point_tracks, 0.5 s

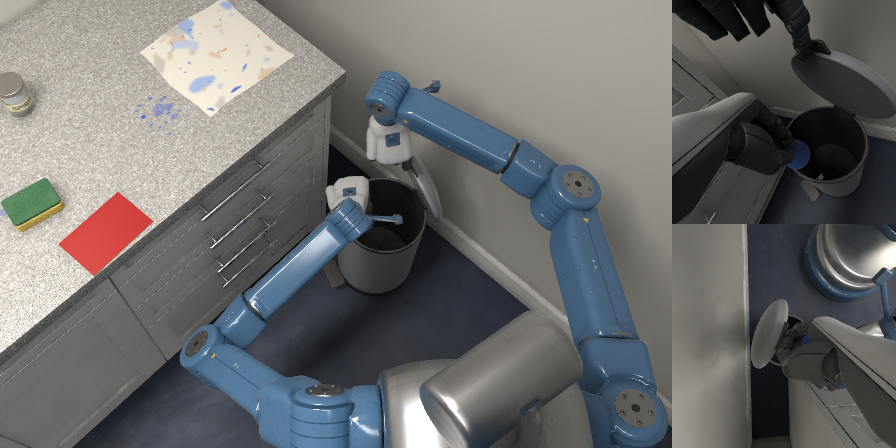R 144 -229 1749, -5 -27 96, 19 94 27, 0, tips 47 111 134, 41 156 172, 7 57 91, -14 53 83, -31 53 77. L 70 -28 1840, 12 39 91, 8 91 -40, 0, tips 21 -55 176, 34 -75 178, 8 -77 178, -14 -58 85, -31 -58 77. Camera 2102, 4 -45 -89
0: (397.8, 140.3, 1.633)
1: (390.8, 129.4, 1.746)
2: (392.1, 137.1, 1.751)
3: (0.047, 0.111, 0.134)
4: (0.041, 0.156, 0.172)
5: (0.007, 0.057, 0.091)
6: (-0.014, 0.053, 0.083)
7: (-0.031, 0.053, 0.077)
10: (356.9, 193.1, 1.730)
11: (361.5, 215.8, 1.836)
12: (360.8, 209.0, 1.844)
13: (0.021, -0.055, 0.176)
14: (0.034, -0.075, 0.178)
15: (0.008, -0.077, 0.178)
16: (-0.014, -0.058, 0.085)
17: (-0.031, -0.058, 0.077)

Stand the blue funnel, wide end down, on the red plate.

0: (398.0, 140.2, 1.633)
1: (390.9, 129.3, 1.746)
2: (392.2, 137.0, 1.751)
3: (0.046, 0.111, 0.134)
10: (326.0, 211.5, 1.622)
11: (335.0, 230.6, 1.731)
12: (336.2, 223.1, 1.737)
13: (0.022, -0.058, 0.175)
14: (0.033, -0.072, 0.178)
15: (0.008, -0.076, 0.177)
16: (-0.015, -0.058, 0.085)
17: (-0.030, -0.057, 0.077)
